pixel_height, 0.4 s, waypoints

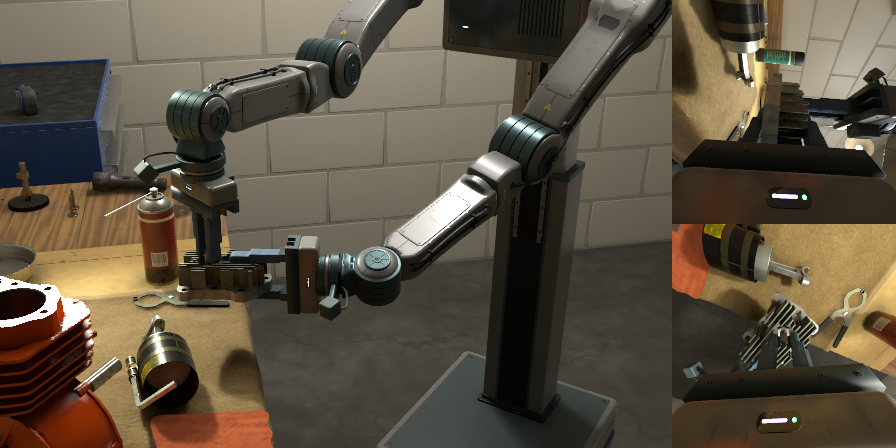R -195 546 1115, 0 100 0, -66 0 75, 18. L -149 584 1111, -100 1 7, -1 -100 0, 46. Camera 709, 0 41 91, 100 1 0

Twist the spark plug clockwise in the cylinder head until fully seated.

R207248163500486500482 L239271126500500501490
